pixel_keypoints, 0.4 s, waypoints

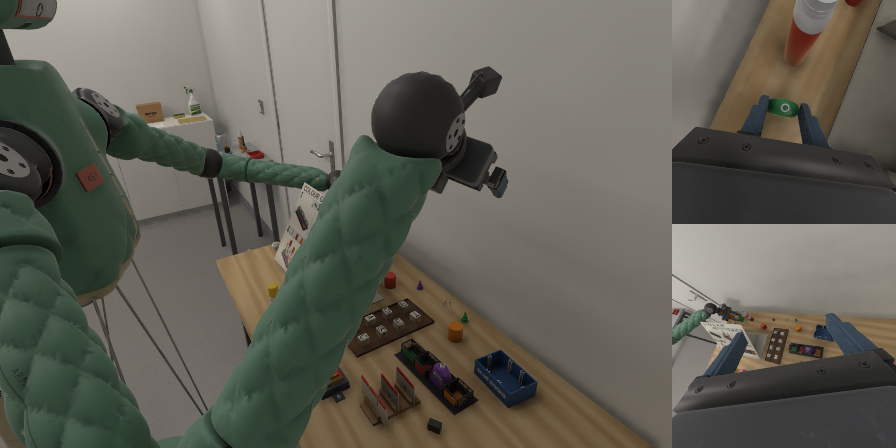R 173 -72 578, 46 14 88, 78 42 -47, 110. L 88 38 1495, 39 92 0, -77 33 -55, 42. Base. Camera 756, -7 -90 -44

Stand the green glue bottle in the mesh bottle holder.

R601385500581399500665448500 L508410439517460441527454439 B500500500
